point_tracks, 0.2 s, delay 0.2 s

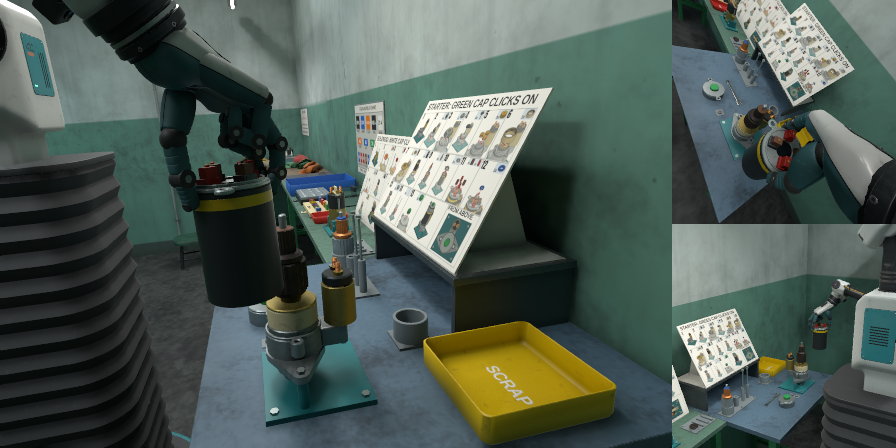R -105 -34 397, 7 96 26, 67 -23 70, 69, tips 16 10 124, 24 95 127, 6 94 125, -10 42 56, -22 42 51. Base. Camera 361, -7 -96 -25
0: (207.3, 53.8, 0.366)
1: (182.2, 196.3, 0.366)
2: (262.5, 180.0, 0.429)
3: (0.016, 0.010, 0.124)
4: (0.024, 0.095, 0.127)
5: (0.006, 0.094, 0.125)
6: (-0.010, 0.042, 0.056)
7: (-0.022, 0.042, 0.051)
base: (0.000, 0.000, 0.000)

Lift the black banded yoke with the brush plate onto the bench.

0: (201.9, 159.5, 0.358)
1: (181.8, 300.5, 0.367)
2: (255.6, 276.3, 0.411)
3: (0.018, 0.049, 0.115)
4: (0.023, 0.082, 0.129)
5: (0.006, 0.068, 0.121)
6: (-0.011, 0.043, 0.056)
7: (-0.021, 0.041, 0.051)
